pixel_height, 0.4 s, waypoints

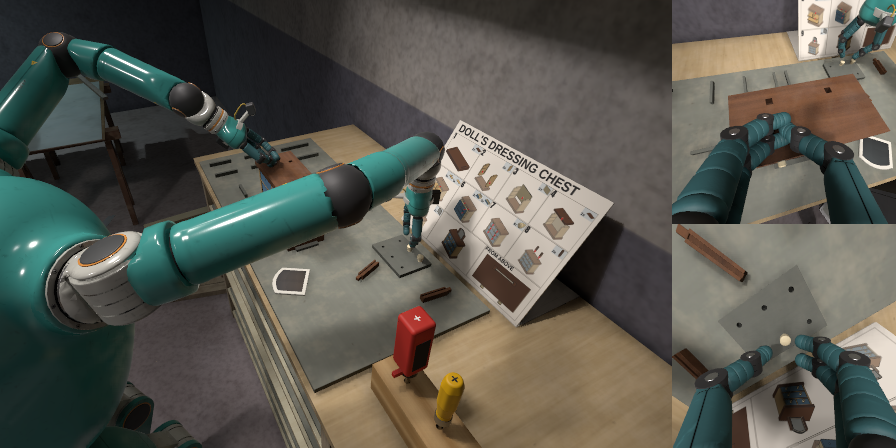R 179 617 776, 0 100 8, 5 -8 100, 24, tips 0 -21 145, 12 20 147, -12 20 146. L -159 492 922, 71 69 14, 20 0 -98, 0, tips 0 3 143, 12 -1 145, -12 1 144. Base. Camera 689, 0 60 80, 100 0 0

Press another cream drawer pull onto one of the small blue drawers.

R411238062500501500500t500500500i500500500m500500500 L271159197500500500501t500487492i500511494m500510495 B500500500
